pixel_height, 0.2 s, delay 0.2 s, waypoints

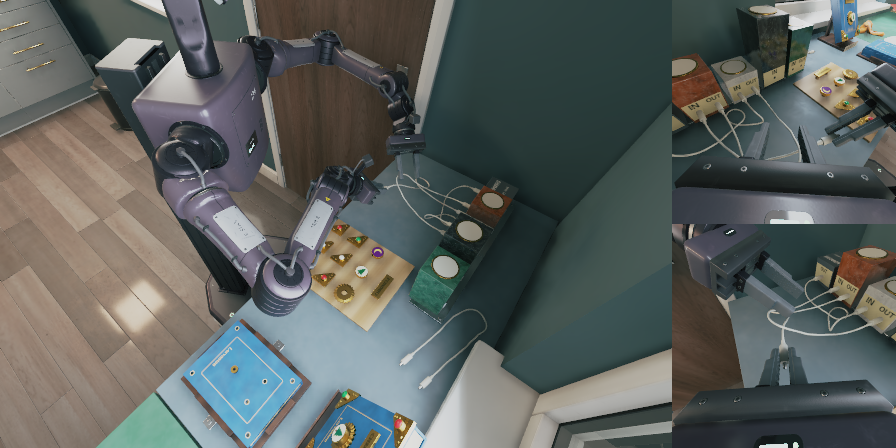R 141 738 687, 71 57 42, 51 0 -86, 12. L 227 711 718, 11 57 -82, -99 0 -13, 40. Base. Camera 835, 0 80 60, 100 0 0

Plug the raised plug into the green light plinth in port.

R379194100500466500489 L397175126501536500500 B500500500
